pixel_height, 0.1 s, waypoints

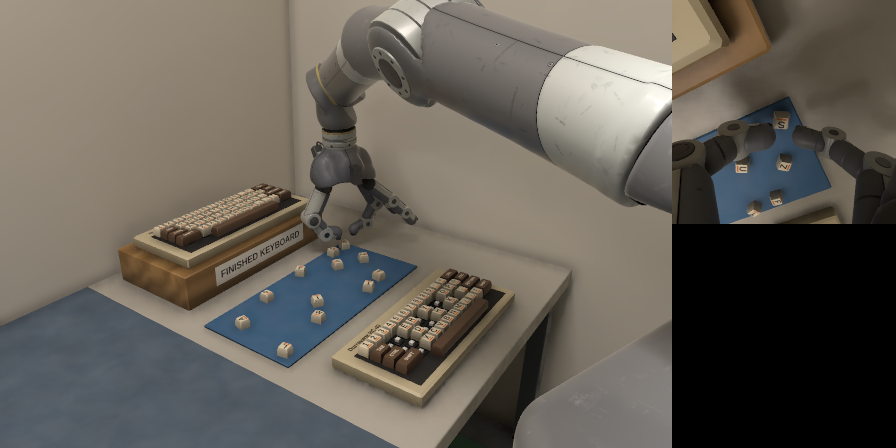R 16 465 991, 6 100 2, 90 -6 44, 15, tips 0 -20 158, 30 125 157, 0 18 160, -30 125 157. Camera 497, 0 41 91, 100 0 0

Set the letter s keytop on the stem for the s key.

R345239021500500500501t500499501i500501500m500499500r500500500
